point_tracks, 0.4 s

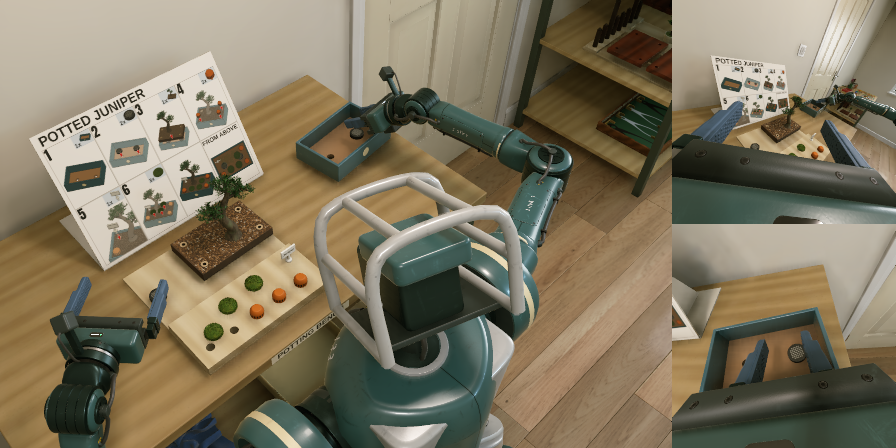R 50 -249 1651, -64 0 77, 63 -58 52, 47. L -321 97 1064, 8 -69 72, 100 3 -8, 110. Base. Camera 1957, 0 -67 -74
0: (392.3, 110.2, 1.558)
1: (347.7, 123.6, 1.633)
2: (365.1, 109.4, 1.668)
10: (97.0, 352.4, 0.977)
11: (164.5, 288.6, 1.059)
12: (80.8, 285.7, 1.069)
base: (0.000, 0.000, 0.000)

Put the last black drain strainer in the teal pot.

0: (384.1, 117.3, 1.468)
1: (337.1, 134.4, 1.541)
2: (355.6, 118.0, 1.579)
10: (96.9, 352.5, 0.977)
11: (164.4, 288.7, 1.059)
12: (80.7, 285.8, 1.069)
